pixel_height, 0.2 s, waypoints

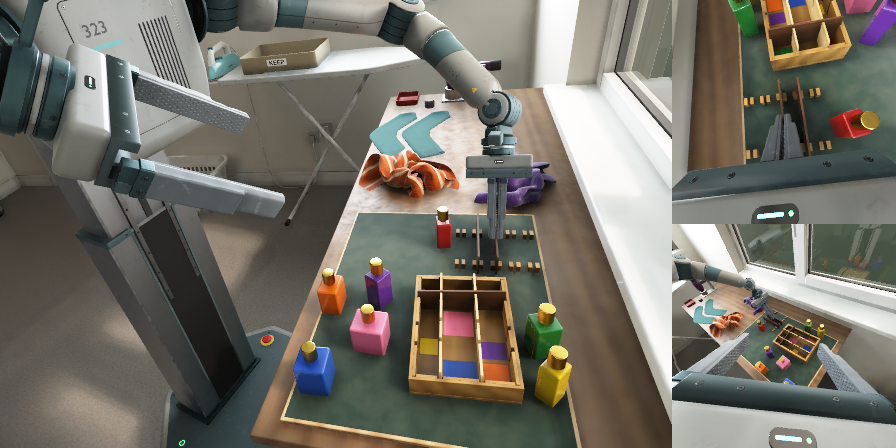R -116 177 395, 67 60 43, 33 28 -90, 128. L 260 581 737, -12 87 -48, -97 0 24, 3. Camera 636, -8 56 82, 99 15 0

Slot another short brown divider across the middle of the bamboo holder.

R248158459500500500500 L494216115500483500497
